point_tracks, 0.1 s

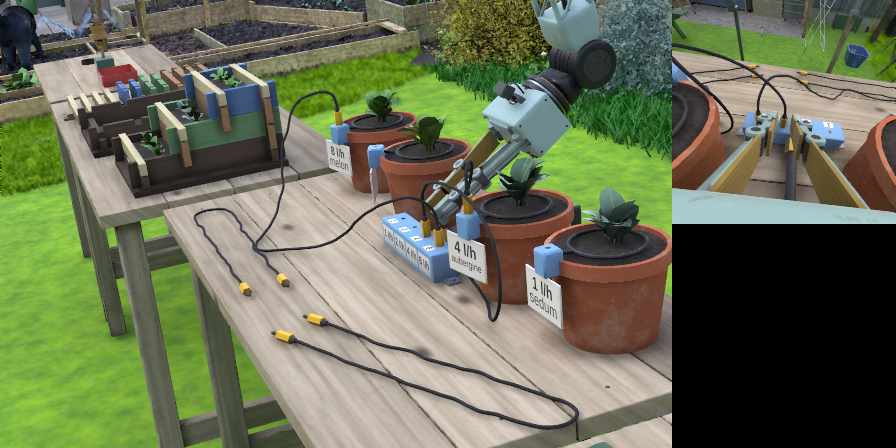R 177 -31 1755, -70 72 -2, -32 -29 90, 26. Base. Camera 686, -12 -93 -34
0: (491.2, 152.8, 1.758)
1: (447.1, 207.9, 1.734)
2: (435.7, 200.5, 1.775)
base: (0.000, 0.000, 0.000)

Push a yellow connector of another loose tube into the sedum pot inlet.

0: (493.5, 128.3, 1.746)
1: (450.7, 184.4, 1.721)
2: (438.2, 177.4, 1.761)
